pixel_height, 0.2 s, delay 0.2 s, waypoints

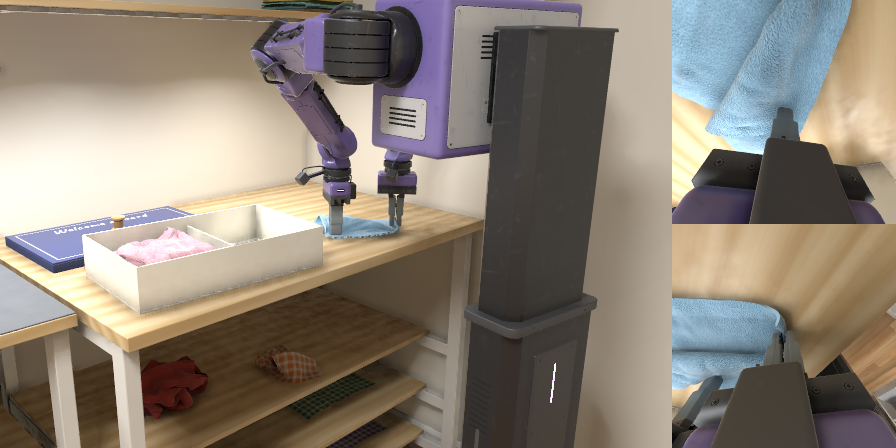R 155 430 1574, 0 100 0, 100 0 -6, 7. L 5 439 1514, -1 100 -1, 21 0 -98, 0. Base. Camera 455, 0 27 96, 100 -1 0

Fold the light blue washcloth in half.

R394220025500501500498 L335222036500500500527 B500500500
